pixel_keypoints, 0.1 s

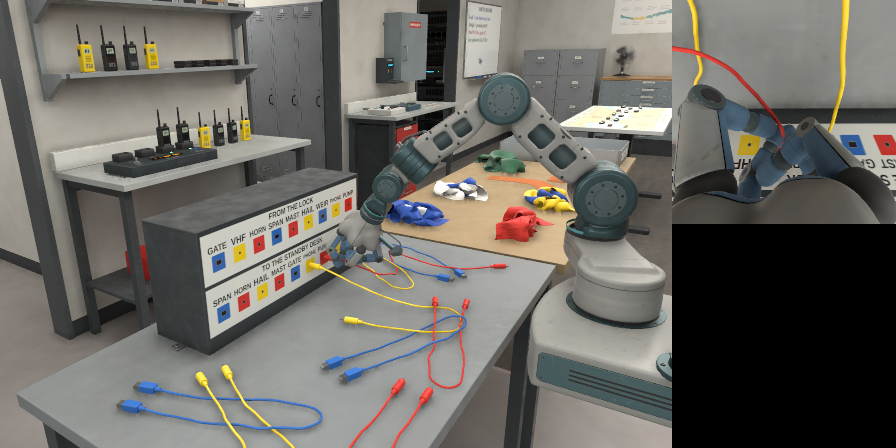R 14 99 1302, -42 72 55, -90 -26 -34, 13, tips 0 -25 127, -23 0 99, 0 8 152, -8 0 152. Base. Camera 571, -2 -95 -31

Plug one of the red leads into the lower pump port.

R526506499512561500497554498t500500500i500500500m500507500r493500500 B500500500
